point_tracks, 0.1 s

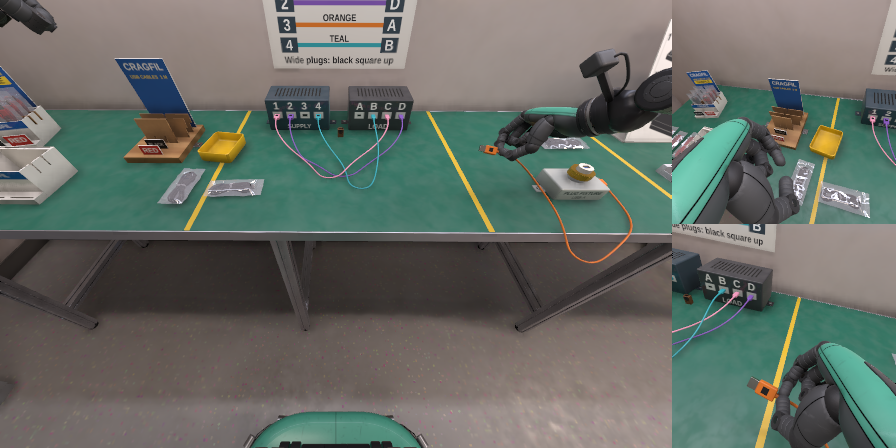R 343 -147 506, -47 54 70, 10 -75 65, 0, tips 18 39 107, 20 50 109, 7 45 63, -10 43 56, -22 42 51. L -329 -225 282, 33 39 86, 63 59 -51, 4, tips 17 -33 107, 18 -61 107, 6 -43 74, -10 -40 66, -22 -39 59. Base. Head 0 35. Camera 390, 0 -65 -76
0: (560.5, 103.0, 0.423)
1: (498.3, 156.2, 0.500)
2: (495.1, 150.9, 0.513)
3: (0.018, 0.039, 0.107)
4: (0.020, 0.050, 0.109)
5: (0.007, 0.045, 0.063)
6: (-0.010, 0.043, 0.056)
7: (-0.022, 0.042, 0.051)
10: (-157.8, -140.1, 0.179)
11: (56.3, 34.1, 0.276)
12: (55.6, 30.4, 0.288)
13: (0.017, -0.033, 0.107)
14: (0.018, -0.061, 0.107)
15: (0.006, -0.043, 0.074)
16: (-0.010, -0.040, 0.066)
17: (-0.022, -0.039, 0.059)
base: (0.000, 0.000, 0.000)
head: (-0.001, 0.618)

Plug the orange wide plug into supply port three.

0: (560.8, 103.0, 0.423)
1: (498.5, 156.3, 0.500)
2: (495.3, 151.0, 0.513)
3: (0.019, 0.050, 0.101)
4: (0.021, 0.041, 0.102)
7: (-0.021, 0.042, 0.051)
10: (-158.1, -141.1, 0.179)
11: (56.4, 33.7, 0.275)
12: (55.8, 29.9, 0.288)
13: (0.017, -0.032, 0.107)
17: (-0.021, -0.040, 0.059)
base: (0.002, 0.007, 0.000)
